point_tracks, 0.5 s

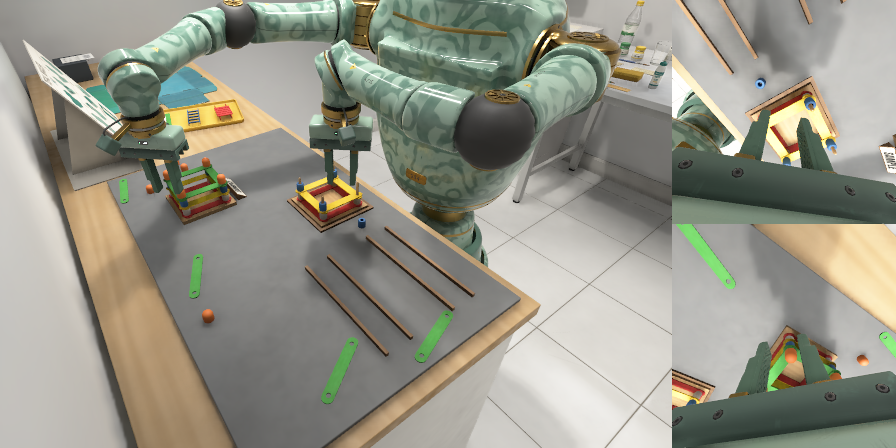R -329 -74 785, 2 77 64, -99 -8 14, 33. L 11 -92 795, 2 78 63, -99 -7 11, 33. Base. Camera 550, -2 -78 -63
0: (146.7, 128.4, 0.709)
1: (179.2, 185.9, 0.782)
2: (154.0, 184.1, 0.789)
10: (340.2, 119.6, 0.719)
11: (327.4, 175.8, 0.798)
12: (354.0, 177.3, 0.792)
base: (0.000, 0.000, 0.000)

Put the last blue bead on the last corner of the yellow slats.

0: (146.5, 128.7, 0.709)
1: (179.0, 186.2, 0.782)
2: (153.9, 184.3, 0.789)
10: (339.9, 119.8, 0.719)
11: (327.2, 176.0, 0.798)
12: (353.8, 177.5, 0.792)
base: (-0.001, -0.064, 0.266)
